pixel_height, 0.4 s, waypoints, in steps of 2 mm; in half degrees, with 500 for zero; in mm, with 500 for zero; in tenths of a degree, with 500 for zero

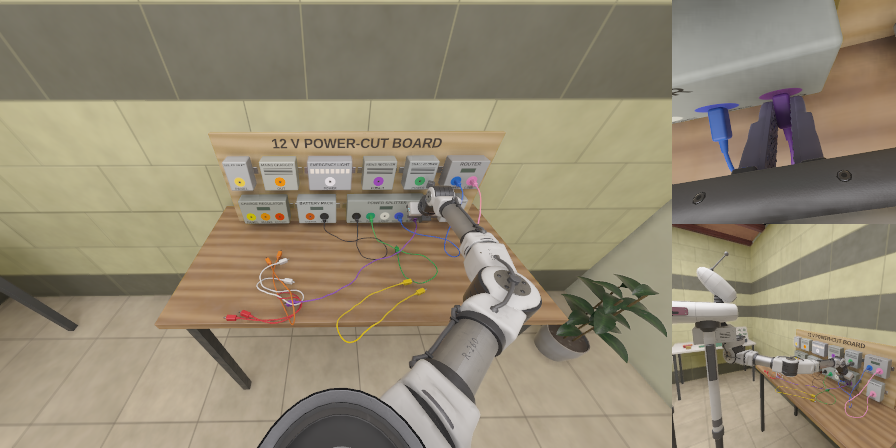R 314 561 699, -1 82 57, 100 0 1, 13. Base. Camera 1434, 0 65 76, 100 0 0

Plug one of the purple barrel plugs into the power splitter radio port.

R414216437501500500514 B500500500
